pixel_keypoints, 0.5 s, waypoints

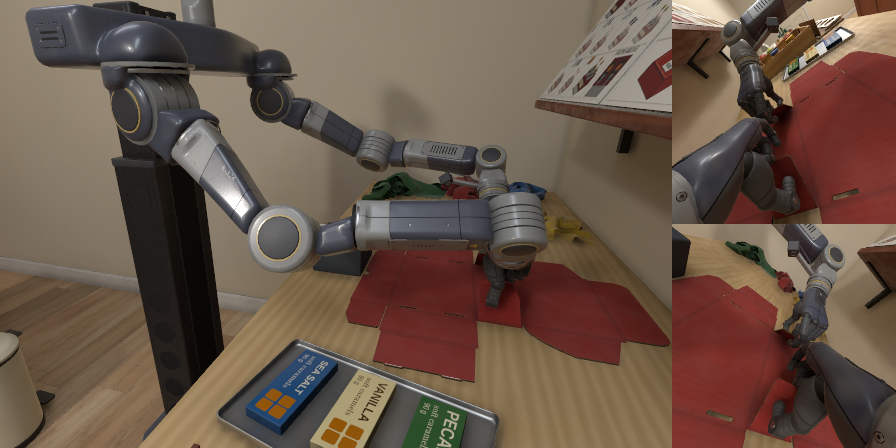R 283 120 672, 10 86 51, 42 -50 76, 31, tips 16 16 107, 16 79 108, 6 44 74, -10 40 66, -22 39 60. L 318 81 782, -3 99 15, 17 -14 98, 30, tips 16 -16 107, 16 -79 108, 6 -44 75, -10 -40 66, -21 -39 60. Base. Camera 378, -1 -94 -34

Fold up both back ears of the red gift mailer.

R661528523651623519654593523t500500500i500500500m500500500r500500500l500500500 L653486497645566501652576493t500501501i500500500m500500500r500500500l501500500 B500500500
